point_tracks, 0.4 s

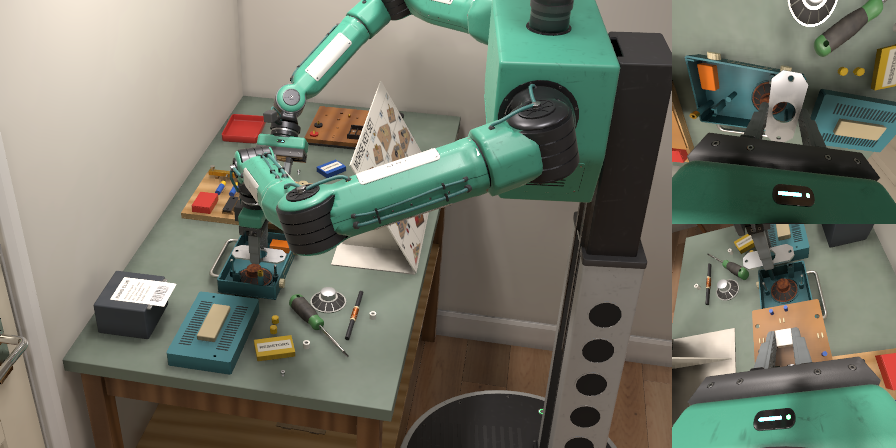R -137 -80 2136, -14 97 -19, -98 -11 17, 23. L -163 57 1986, -1 83 55, -21 54 -82, 45. Base. Camera 1245, 0 -83 -55
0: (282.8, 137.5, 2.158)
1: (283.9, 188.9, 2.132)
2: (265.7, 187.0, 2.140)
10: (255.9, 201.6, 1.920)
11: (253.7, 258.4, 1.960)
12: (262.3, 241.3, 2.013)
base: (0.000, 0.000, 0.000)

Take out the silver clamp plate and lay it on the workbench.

0: (282.9, 137.5, 2.157)
1: (279.1, 188.5, 2.133)
2: (270.5, 187.6, 2.137)
10: (276.9, 225.9, 1.845)
11: (275.2, 283.0, 1.888)
12: (282.2, 267.3, 1.933)
